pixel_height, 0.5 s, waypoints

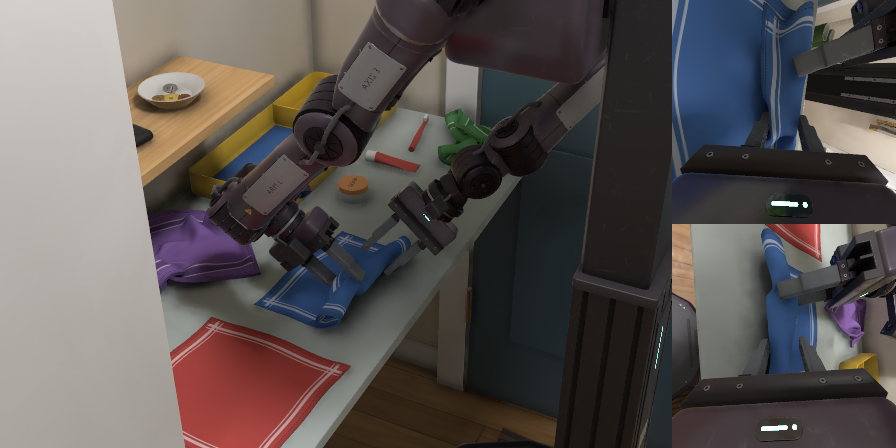R 40 952 1335, -73 68 -8, -66 -66 36, 43. L -13 957 1278, 70 68 -22, 60 -73 -33, 40. Base. Camera 995, -2 55 83, 100 3 0

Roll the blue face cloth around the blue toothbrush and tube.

R371261033500500500500 L347279039500500500498 B500500500
